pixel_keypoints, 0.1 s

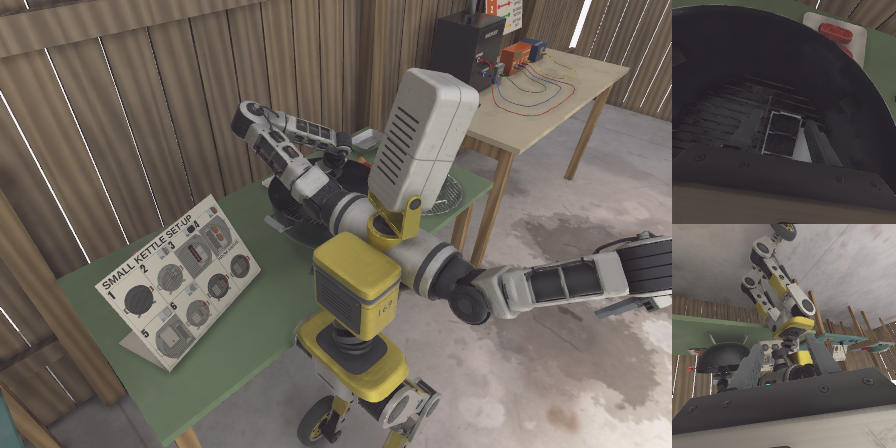R 558 164 917, -72 50 49, -7 64 -76, 59. L -56 -145 1457, -35 45 82, 68 -48 55, 59. Base. Camera 1773, 0 -77 -64

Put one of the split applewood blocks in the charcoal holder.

R817576500 L486389478482415478467430475 B500500500
